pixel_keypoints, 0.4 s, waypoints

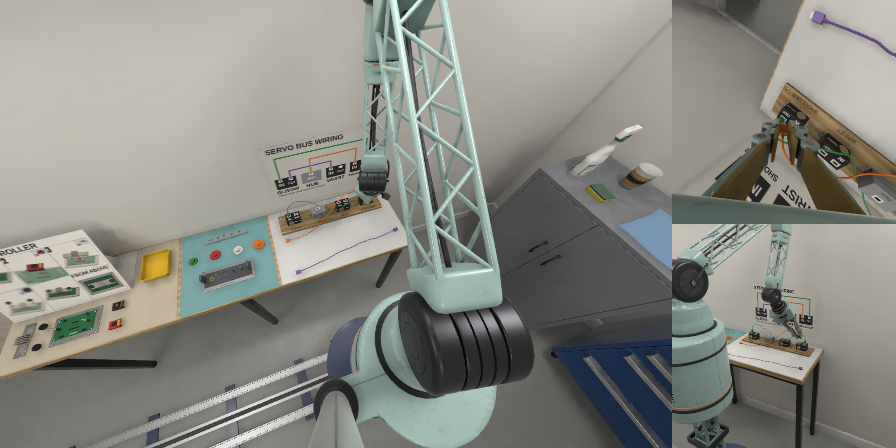R 159 -151 1073, 12 -1 99, -69 72 9, 15. Base. Head -17 58. Camera 968, 0 -53 -85

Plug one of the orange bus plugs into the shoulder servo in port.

R536444517531450518527452513 B500500500
